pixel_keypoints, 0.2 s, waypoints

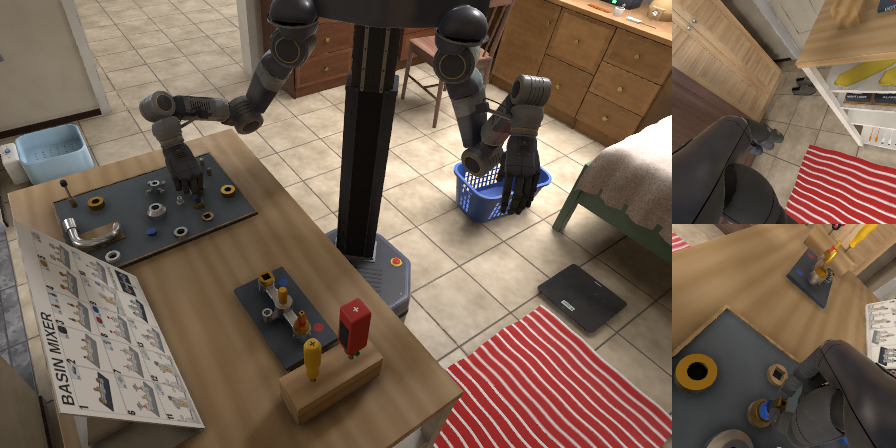R -377 -86 1210, -4 72 69, 59 58 -56, 0, tips 15 37 124, 16 56 125, 7 44 69, -10 41 61, -21 40 55. L 401 -75 1075, -4 72 69, 13 -68 72, 96, tips 15 12 123, 21 -106 124, 4 -106 125, -13 -107 122, -28 -104 102. Base. Camera 1693, 4 -72 -70

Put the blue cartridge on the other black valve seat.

R352397499358447501363455498t502516494i503483493m500500498r500500498l500500499 L681390500662430500668475500 B500500500
